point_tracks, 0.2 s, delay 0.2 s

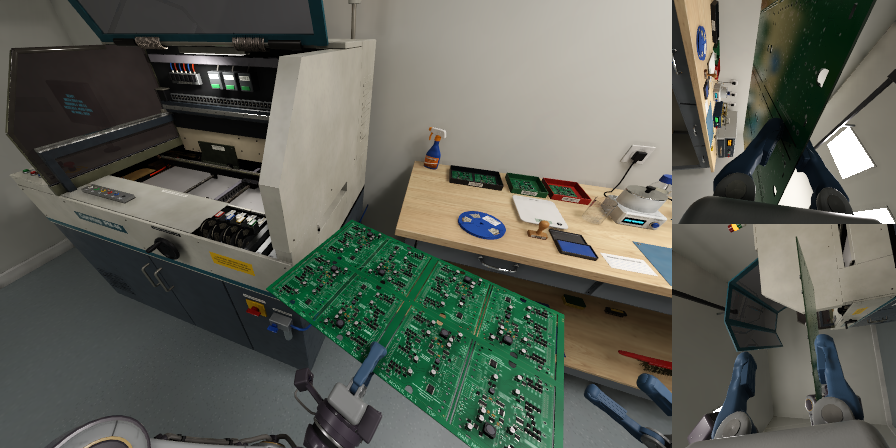R 380 224 321, -56 -66 50, -12 66 74, 60. L 64 201 377, 58 -70 41, -18 -60 -78, 2. Base. Head -5 38. Camera 699, 0 -78 -62
0: (750.9, 504.5, 0.261)
1: (654.8, 387.3, 0.292)
2: (594.6, 396.4, 0.351)
10: (330.5, 434.6, 0.327)
11: (375.6, 351.1, 0.368)
12: (376.3, 353.8, 0.385)
base: (0.000, 0.000, 0.000)
head: (-0.081, 0.669)

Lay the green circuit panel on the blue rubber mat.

0: (751.2, 503.7, 0.262)
1: (655.1, 386.7, 0.292)
2: (595.0, 395.9, 0.351)
10: (331.6, 432.7, 0.329)
11: (376.1, 349.7, 0.369)
12: (376.9, 352.0, 0.385)
base: (0.036, -0.092, -0.067)
